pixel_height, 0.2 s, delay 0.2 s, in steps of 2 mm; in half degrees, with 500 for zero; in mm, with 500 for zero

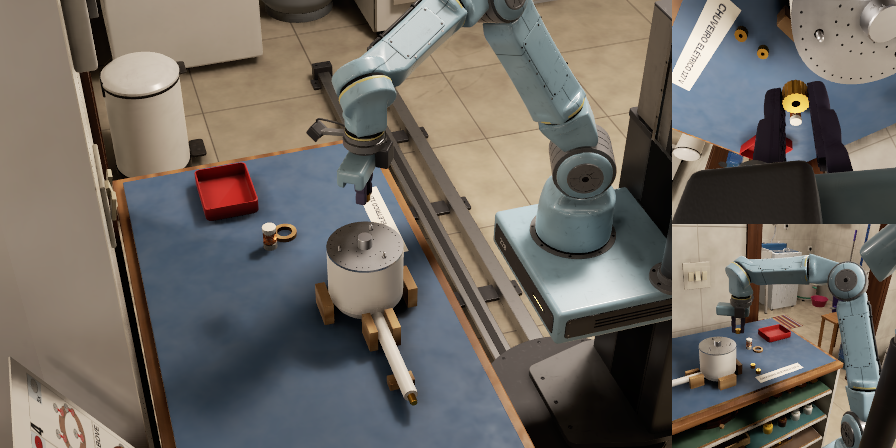R 15 1097 1460, 0 100 0, -34 0 -94, 16. Camera 2172, -2 62 78, 100 3 0

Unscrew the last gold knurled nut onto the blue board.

R361177534500605500484
